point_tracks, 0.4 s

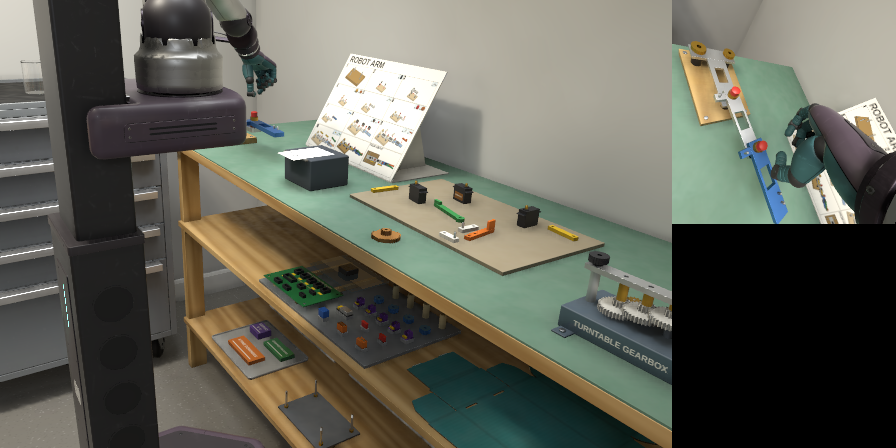R -216 -350 1715, 6 93 35, 29 -35 89, 15, tips 17 26 107, 17 68 108, 7 43 74, -10 41 65, -21 39 59. Base. Camera 1301, 4 -93 -36
0: (252.0, 51.2, 1.673)
1: (254.2, 97.2, 1.700)
2: (259.2, 95.0, 1.730)
3: (0.017, 0.026, 0.107)
4: (0.017, 0.068, 0.108)
5: (0.007, 0.043, 0.074)
6: (-0.010, 0.041, 0.065)
7: (-0.021, 0.039, 0.059)
base: (0.000, 0.000, 0.000)

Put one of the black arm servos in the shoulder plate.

0: (282.4, 46.3, 1.605)
1: (282.7, 94.3, 1.633)
2: (289.0, 92.2, 1.662)
5: (0.007, 0.043, 0.075)
6: (-0.010, 0.041, 0.066)
